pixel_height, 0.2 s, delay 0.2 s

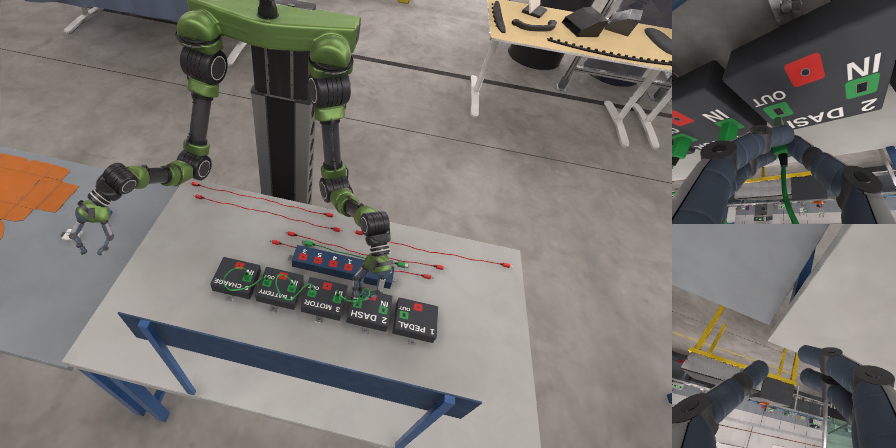R -665 1040 692, -4 72 -69, 93 28 23, 27, tips 0 -23 146, 12 21 147, -12 21 146. L 178 1110 611, -34 79 -52, 76 -10 -64, 0, tips 0 10 145, 12 0 143, -12 -12 147. Base. Camera 1203, 6 78 63, 100 -8 0

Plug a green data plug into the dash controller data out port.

R091248163500500500501t500500500i500500500m500500500 L361294091504497497500t500492497i500500500m500516492 B500500500
